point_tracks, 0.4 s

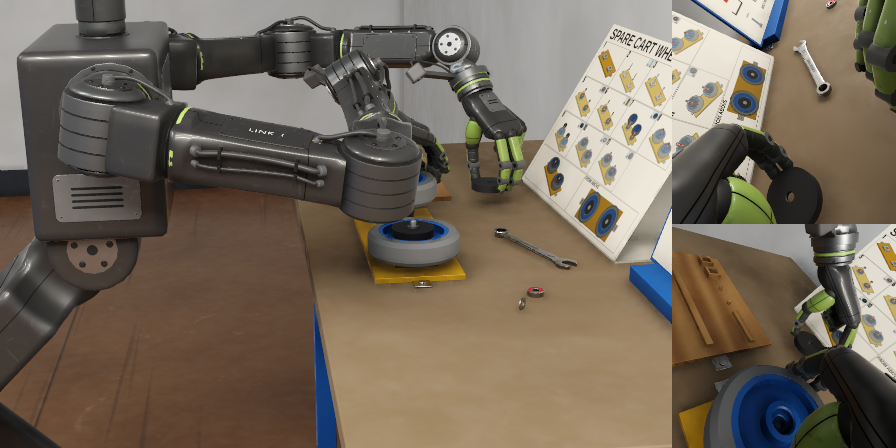R 92 -62 1637, 1 89 46, 74 -32 60, 96, tips 16 -25 117, 22 109 123, 4 108 126, -13 103 122, -28 105 101. L 246 -72 1744, 1 95 30, -58 -24 78, 51, tips 15 -14 125, 24 -80 125, 6 -80 125, -10 -43 56, -22 -42 51. Base. Camera 508, -2 -95 -31
0: (397.6, 107.2, 1.582)
1: (368.8, 193.8, 1.603)
2: (423.1, 170.7, 1.672)
3: (0.016, -0.025, 0.117)
4: (0.022, 0.109, 0.123)
5: (0.004, 0.108, 0.126)
6: (-0.013, 0.103, 0.122)
7: (-0.028, 0.105, 0.101)
10: (491.2, 104.0, 1.708)
11: (473.9, 173.4, 1.772)
12: (504.6, 182.7, 1.716)
13: (0.015, -0.014, 0.125)
14: (0.024, -0.080, 0.125)
15: (0.006, -0.080, 0.125)
16: (-0.010, -0.043, 0.056)
17: (-0.022, -0.042, 0.051)
base: (0.000, 0.000, 0.000)

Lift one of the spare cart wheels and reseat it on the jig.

0: (398.1, 111.8, 1.584)
1: (369.4, 198.2, 1.605)
2: (423.6, 174.9, 1.674)
3: (0.012, -0.012, 0.121)
4: (0.019, 0.084, 0.129)
5: (0.005, 0.095, 0.127)
6: (-0.011, 0.098, 0.123)
10: (491.2, 104.0, 1.708)
11: (476.9, 174.2, 1.766)
12: (501.3, 181.6, 1.722)
13: (0.015, -0.026, 0.123)
14: (0.023, -0.074, 0.125)
15: (0.006, -0.074, 0.124)
